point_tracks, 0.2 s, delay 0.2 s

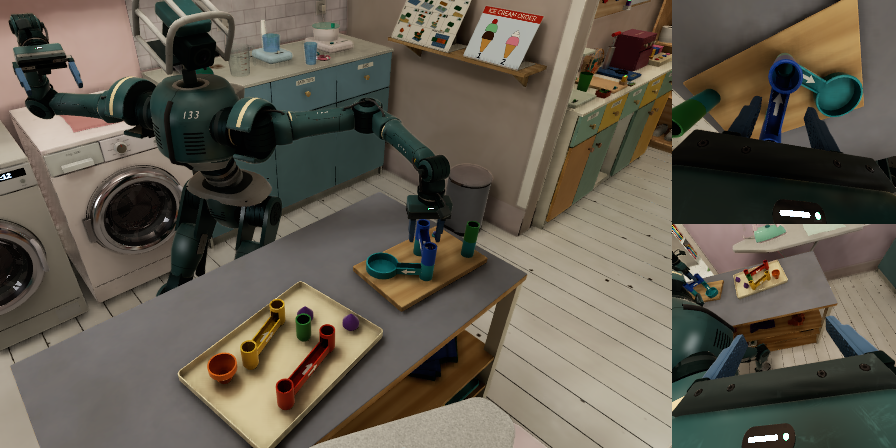R -732 -359 1224, 50 84 -22, -77 32 -55, 110. L 241 35 1282, -1 82 57, -100 0 -2, 60. Base. Camera 889, 1 -82 -57
0: (36.6, 50.0, 1.251)
1: (80.1, 81.1, 1.260)
2: (25.0, 88.9, 1.189)
10: (429.0, 198.3, 1.214)
11: (408.8, 235.9, 1.281)
12: (438.3, 235.9, 1.283)
base: (0.000, 0.000, 0.000)

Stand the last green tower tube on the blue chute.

0: (36.5, 49.9, 1.251)
1: (79.9, 81.0, 1.260)
2: (24.8, 88.8, 1.189)
10: (404.7, 185.3, 1.182)
11: (386.1, 227.5, 1.238)
12: (416.3, 226.6, 1.243)
